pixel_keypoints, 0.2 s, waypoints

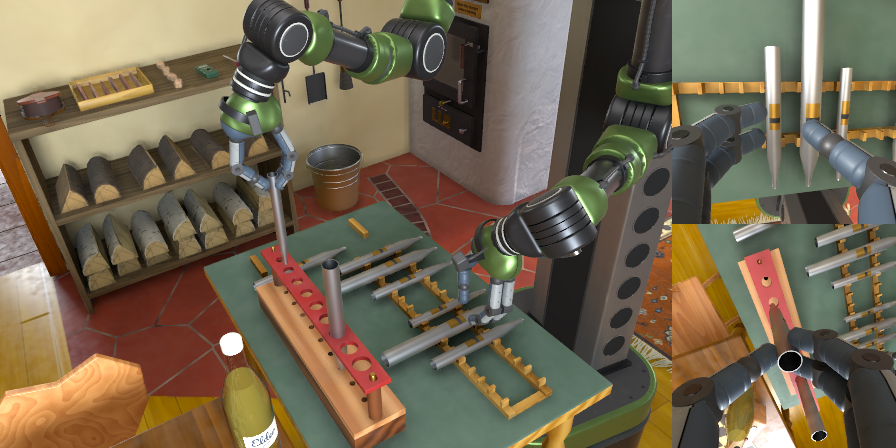R -103 -71 926, 20 79 58, 94 -31 11, 6, tips 0 -12 144, 12 11 146, -12 10 146. L 220 131 935, -18 79 59, -40 -61 69, 27, tips 0 23 145, 12 -21 146, -12 -22 147. Base. Camera 767, -8 -82 -56

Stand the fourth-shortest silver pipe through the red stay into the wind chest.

R414331500429435500441430499t500515493i500487494m500488495 L651561515633629517649653521t500500500i500500500m500500500 B500501500
